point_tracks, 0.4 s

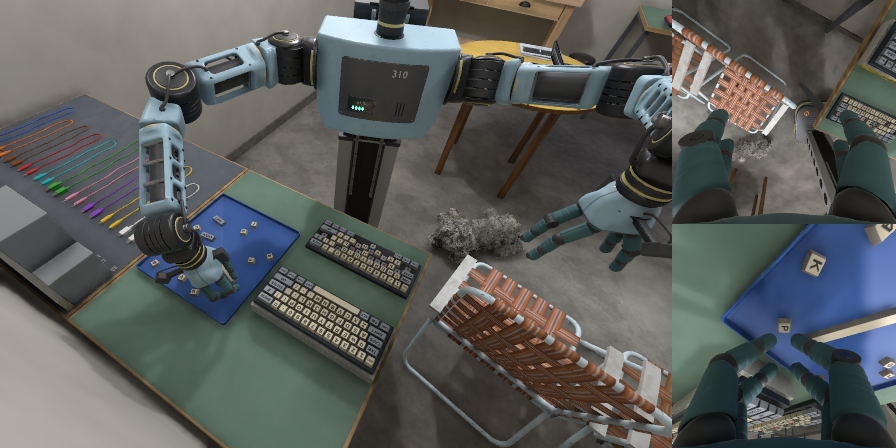R -252 139 696, 19 55 81, -36 -73 58, 13, tips 19 -15 131, 19 15 131, -19 15 131, -19 -15 131. L 392 43 500, -6 64 77, -99 -14 4, 112, tips 19 66 131, 19 -66 131, -19 -66 131, -19 66 131. Base. Camera 688, 6 -64 -77
0: (196.8, 259.6, 0.598)
1: (227.0, 289.4, 0.686)
2: (224.9, 277.1, 0.705)
3: (0.019, -0.015, 0.131)
4: (0.019, 0.015, 0.131)
5: (-0.019, 0.015, 0.131)
6: (-0.019, -0.015, 0.131)
10: (629.6, 198.6, 0.408)
11: (530.8, 243.6, 0.503)
12: (611.8, 254.7, 0.498)
13: (0.019, 0.066, 0.131)
14: (0.019, -0.066, 0.131)
15: (-0.019, -0.066, 0.131)
16: (-0.019, 0.066, 0.131)
base: (0.000, 0.000, 0.000)

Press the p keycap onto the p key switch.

0: (198.8, 260.4, 0.602)
1: (228.5, 290.0, 0.690)
2: (226.4, 277.8, 0.709)
3: (0.019, -0.016, 0.131)
10: (629.5, 198.7, 0.408)
11: (530.7, 243.7, 0.503)
12: (611.7, 254.7, 0.498)
